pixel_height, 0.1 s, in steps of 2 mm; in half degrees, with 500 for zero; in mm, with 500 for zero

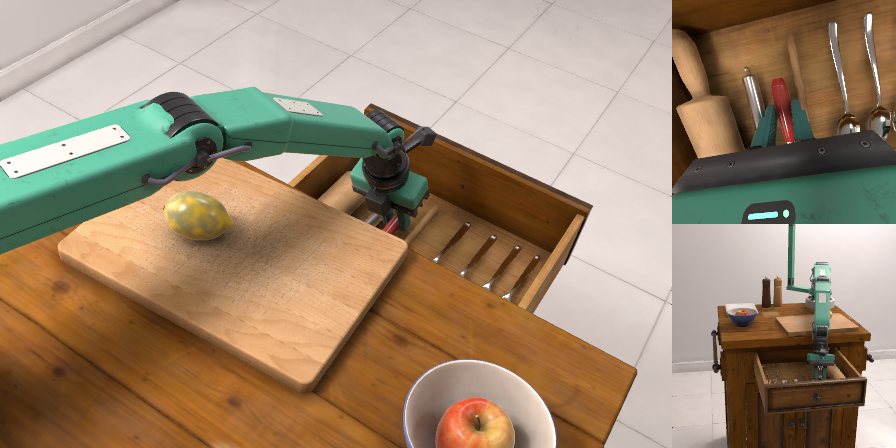R 163 865 860, 24 95 20, 83 -9 -56, 21. Camera 1607, 5 72 70, 100 -8 0

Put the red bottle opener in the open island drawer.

R393223365499500501479
